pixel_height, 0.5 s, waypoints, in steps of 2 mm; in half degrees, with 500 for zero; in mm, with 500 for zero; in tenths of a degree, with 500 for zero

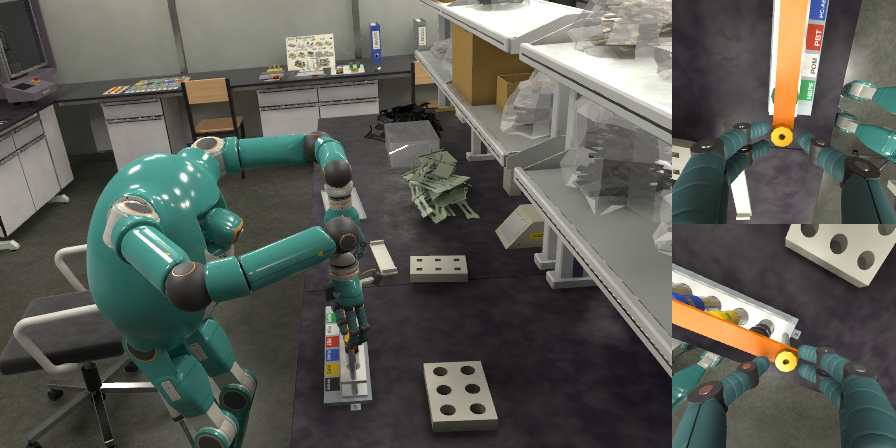R -32 729 1029, -1 100 1, 45 1 -89, 31, tips 0 -25 146, 12 23 147, -12 23 147. L -36 730 1382, 1 100 0, -100 1 -4, 30, tips 0 24 145, 12 -24 147, -12 -22 146. Base. Camera 1702, -3 42 91, 100 8 0

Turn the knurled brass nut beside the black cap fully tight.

R348334486500375500501t500499500i500501500m500501500 L345256486500391500501t500500500i500500500m500499500 B500500500
